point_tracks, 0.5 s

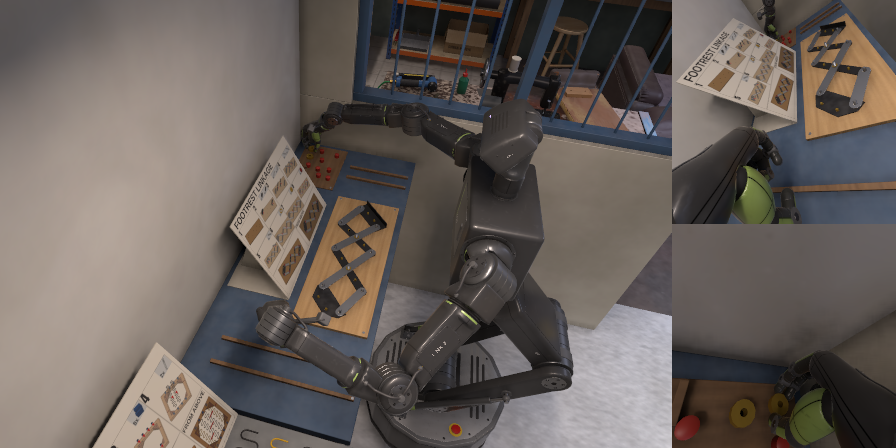R -95 -303 1871, -4 70 71, -71 -52 47, 22, tips 15 27 124, 24 65 125, 6 65 125, -10 40 66, -21 39 59. L -132 267 1174, -4 70 71, 17 71 -69, 18, tips 17 -24 106, 17 -70 108, 6 -43 74, -10 -40 66, -21 -39 60. Base. Camera 1950, 4 -70 -71
0: (310.9, 120.0, 1.785)
1: (314.5, 148.4, 1.861)
2: (307.1, 143.6, 1.881)
3: (0.015, 0.027, 0.124)
4: (0.024, 0.065, 0.125)
5: (0.006, 0.065, 0.125)
6: (-0.010, 0.040, 0.066)
7: (-0.021, 0.039, 0.059)
10: (279.4, 303.0, 1.088)
11: (282.4, 337.8, 1.161)
12: (280.9, 324.7, 1.187)
13: (0.017, -0.024, 0.106)
14: (0.017, -0.070, 0.108)
15: (0.006, -0.043, 0.074)
16: (-0.010, -0.040, 0.066)
17: (-0.021, -0.039, 0.060)
base: (0.000, 0.000, 0.000)

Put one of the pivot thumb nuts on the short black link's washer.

0: (311.6, 113.0, 1.755)
1: (313.7, 141.2, 1.835)
2: (309.2, 138.3, 1.847)
3: (0.016, 0.040, 0.121)
4: (0.023, 0.060, 0.123)
5: (0.006, 0.058, 0.123)
6: (-0.010, 0.040, 0.061)
7: (-0.020, 0.040, 0.054)
10: (279.4, 303.0, 1.088)
11: (282.4, 337.8, 1.161)
12: (280.9, 324.6, 1.187)
13: (0.016, -0.023, 0.106)
14: (0.017, -0.071, 0.108)
16: (-0.010, -0.040, 0.065)
